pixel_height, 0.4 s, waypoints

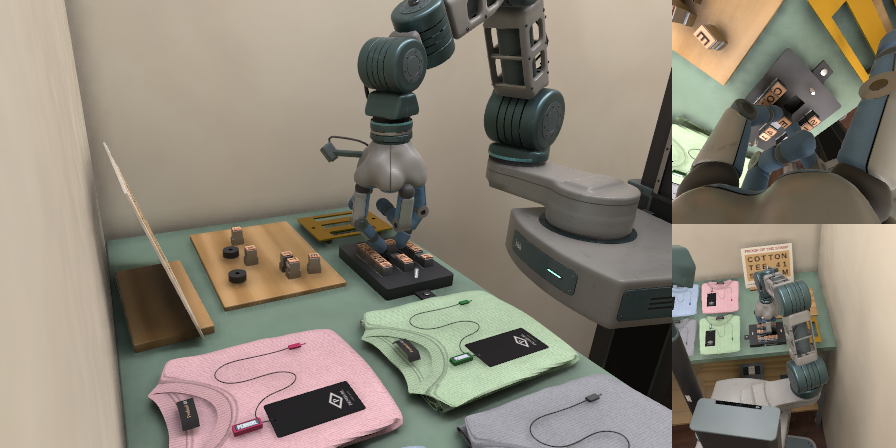R 91 305 694, 6 100 3, 91 -6 40, 12, tips 0 -16 157, 126 0 136, 0 16 157, 23 0 98. Base. Camera 353, 1 37 93, 100 -2 0

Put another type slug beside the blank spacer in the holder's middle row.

R391243043491500503488t500502499i500500500m500495498r500500500 B500500500
